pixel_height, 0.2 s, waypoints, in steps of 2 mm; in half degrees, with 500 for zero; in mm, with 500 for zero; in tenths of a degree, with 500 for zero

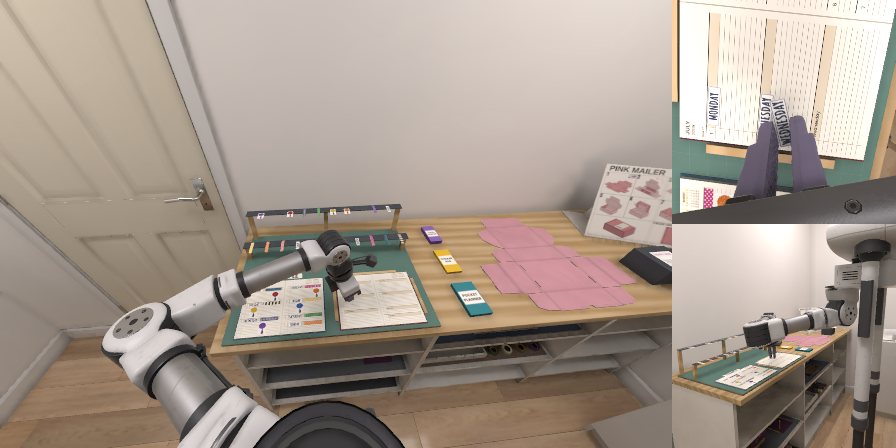R 38 584 389, 20 98 9, 41 0 -91, 12. Base. Camera 1485, 0 63 78, 100 0 0

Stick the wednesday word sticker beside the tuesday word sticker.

R348304443499528500499 B500500500
